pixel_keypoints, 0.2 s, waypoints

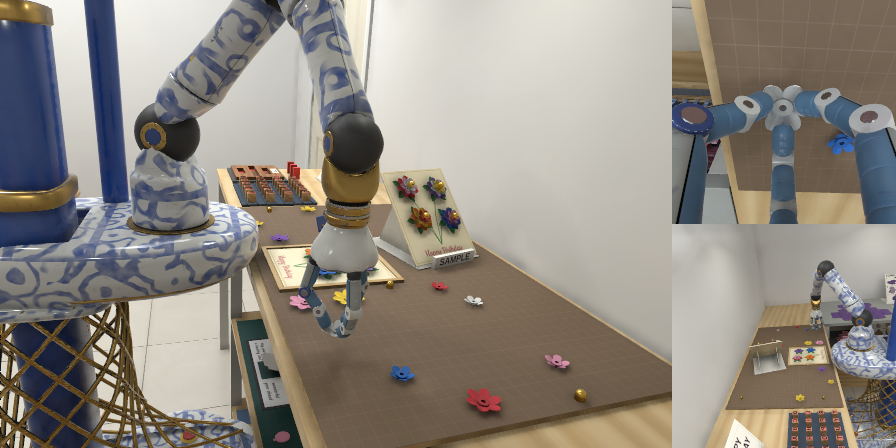R 4 138 654, -7 95 32, 98 12 -14, 20, tips 0 -18 146, 16 9 147, -16 8 147. Base. Camera 402, 7 -95 -32

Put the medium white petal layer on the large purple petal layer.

R514486544499599540516603545t500504498i494497498m506497498 B500500500
